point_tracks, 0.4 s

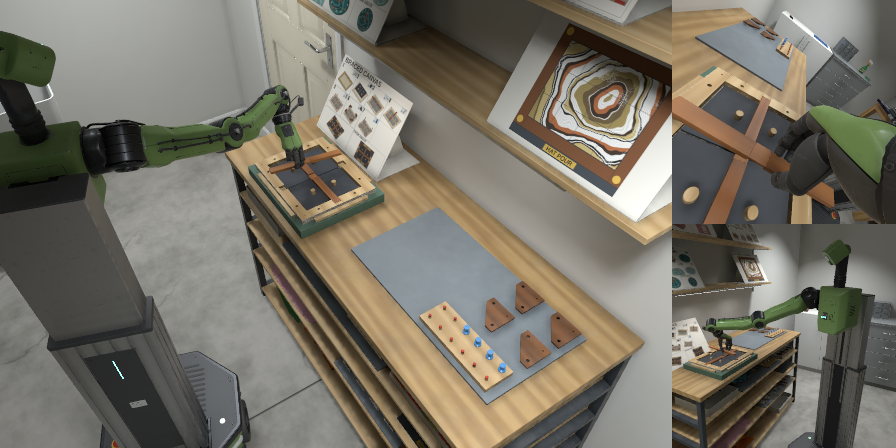R -132 -209 1913, 5 72 69, 36 63 -69, 19, tips 15 29 124, 24 63 125, 6 63 125, -10 43 56. Base. Camera 1294, -6 -72 -70
0: (291.9, 131.0, 1.831)
1: (293.8, 157.6, 1.927)
2: (297.5, 164.0, 1.900)
3: (0.015, 0.029, 0.124)
4: (0.024, 0.063, 0.125)
5: (0.006, 0.063, 0.125)
6: (-0.010, 0.043, 0.056)
base: (0.000, 0.000, 0.000)

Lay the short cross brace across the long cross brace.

0: (297.8, 141.0, 1.842)
1: (301.2, 168.5, 1.932)
2: (304.6, 172.0, 1.916)
3: (0.016, 0.044, 0.119)
4: (0.023, 0.054, 0.123)
5: (0.005, 0.055, 0.122)
base: (0.000, 0.000, -0.001)
